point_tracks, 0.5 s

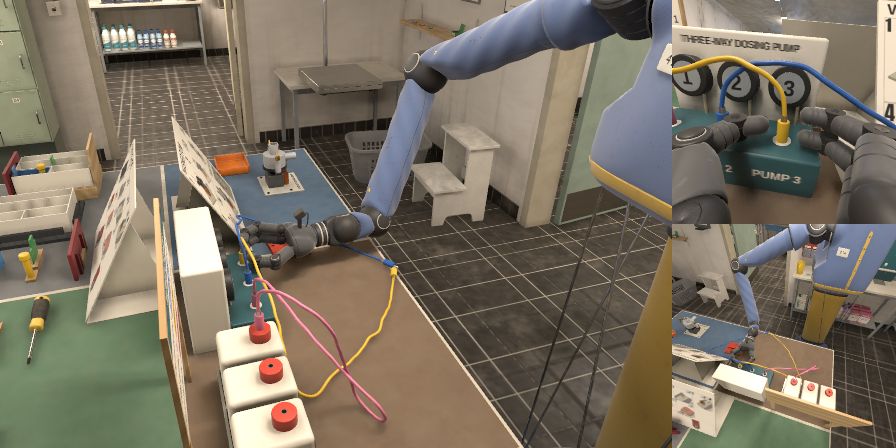R -218 66 1251, -91 20 -35, -41 -48 78, 35, tips 0 -29 159, 15 28 160, -15 28 160. Base. Camera 764, 0 -87 -49
0: (290.8, 239.8, 1.293)
1: (246.1, 256.8, 1.229)
2: (239.9, 244.8, 1.272)
3: (0.000, -0.029, 0.159)
4: (0.015, 0.028, 0.160)
5: (-0.015, 0.028, 0.160)
base: (0.000, 0.000, 0.000)

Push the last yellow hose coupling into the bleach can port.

0: (318.5, 219.7, 1.297)
1: (278.8, 243.8, 1.237)
2: (269.5, 231.3, 1.275)
3: (0.000, -0.030, 0.159)
